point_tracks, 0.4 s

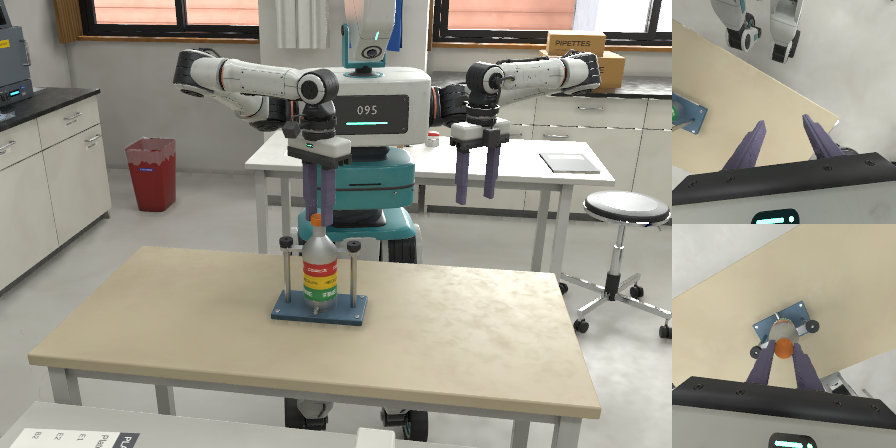R -34 -15 1302, 0 93 37, -73 -26 63, 33. L 310 -64 1449, 0 93 38, 87 -19 45, 69. Base. Camera 693, 0 -93 -38
0: (317.8, 158.0, 1.257)
1: (327.6, 219.1, 1.285)
2: (308.9, 212.5, 1.319)
10: (478.5, 142.1, 1.403)
11: (489.4, 191.1, 1.469)
12: (458.5, 197.8, 1.429)
base: (0.000, 0.000, 0.000)

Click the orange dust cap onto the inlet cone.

0: (317.9, 163.6, 1.261)
1: (325.5, 223.6, 1.293)
2: (311.1, 218.4, 1.319)
